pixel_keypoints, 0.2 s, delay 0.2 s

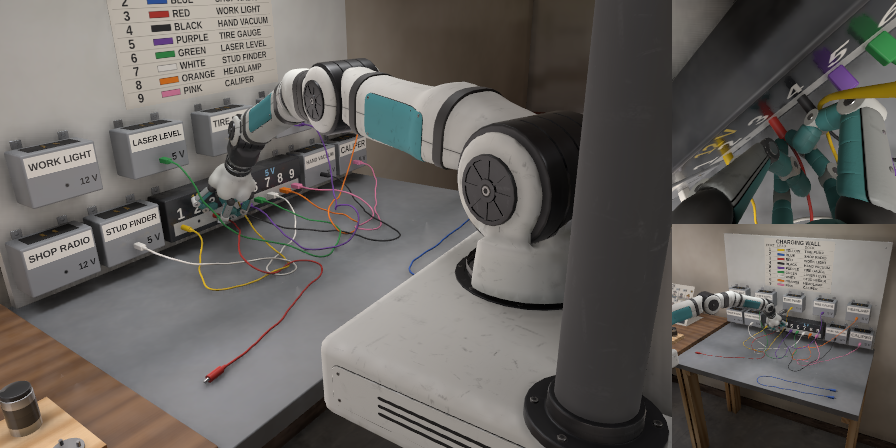R -269 -23 1346, -35 67 66, 63 69 -36, 16, tips 0 28 99, 25 -8 108, 8 4 143, -9 6 143, -25 -8 109. Base. Camera 526, -5 -93 -36

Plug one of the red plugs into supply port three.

R396429502379472504391493501t500500501i500500500m507508500r493508499l500500501 B500500500
